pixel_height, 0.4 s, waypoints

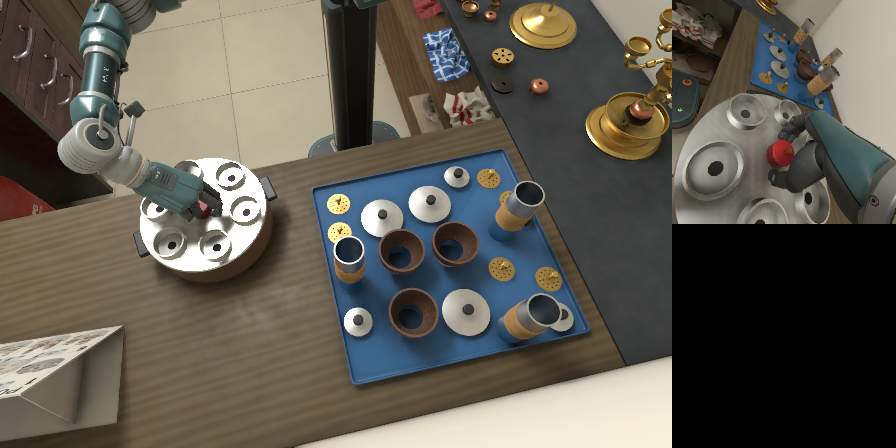R -310 701 377, 0 100 0, 98 0 -20, 50, tips 15 15 124, 24 79 125, 6 80 125, -10 41 61, -21 39 55. Base. Camera 811, -5 90 43, 100 5 0

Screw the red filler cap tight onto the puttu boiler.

R198206111500397499498t500501500i499499500m500499501r500500502l500500502 B500500500
